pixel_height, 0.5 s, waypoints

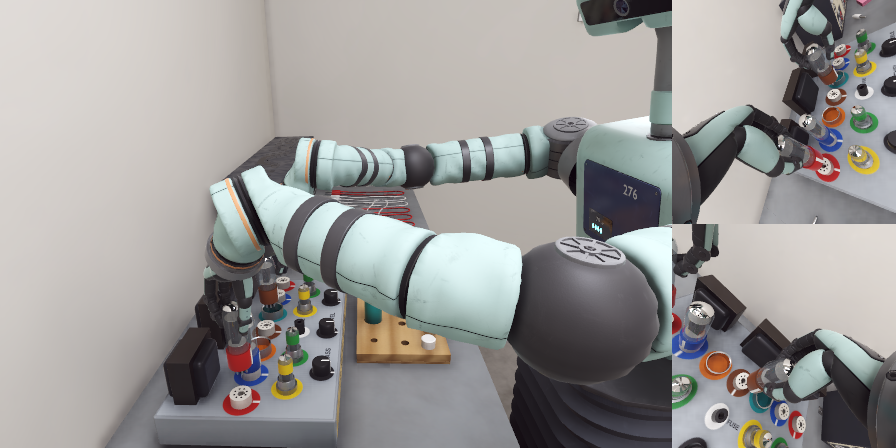R -131 317 648, 1 100 -1, -99 1 12, 31, tips 13 16 104, 18 60 105, 3 59 105. L -144 308 478, 2 100 1, 71 -1 -70, 23, tips 13 -19 105, 18 -55 106, 3 -55 105. Base. Camera 494, -1 35 94, 100 3 0

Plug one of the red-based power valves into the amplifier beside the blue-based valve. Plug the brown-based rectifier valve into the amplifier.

R260283152500500501485t501509499i500495499m500497499 L232337159500500501486t501490498i500507498m500503499 B500500500
